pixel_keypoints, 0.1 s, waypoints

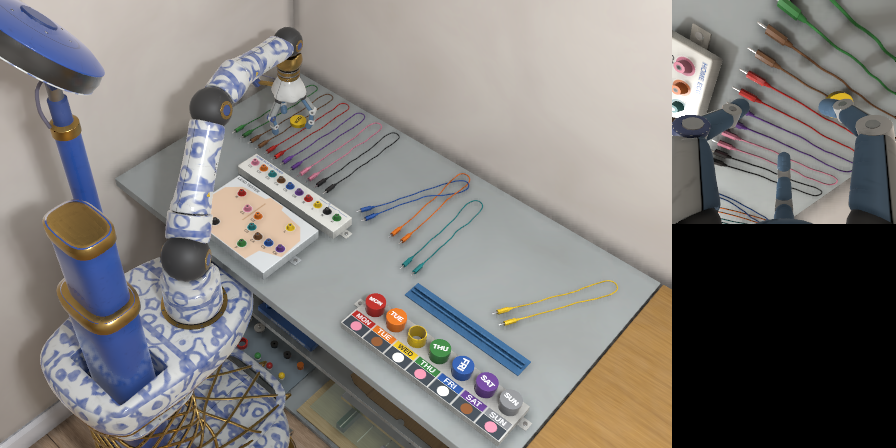R -127 -280 2205, -3 70 72, 67 -52 53, 88, tips 0 -52 147, 45 26 146, -45 26 147. Base. Camera 1487, 2 -69 -73

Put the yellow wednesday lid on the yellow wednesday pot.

R452292500438360499467331501t500500500i500500501m500500500 B500524501
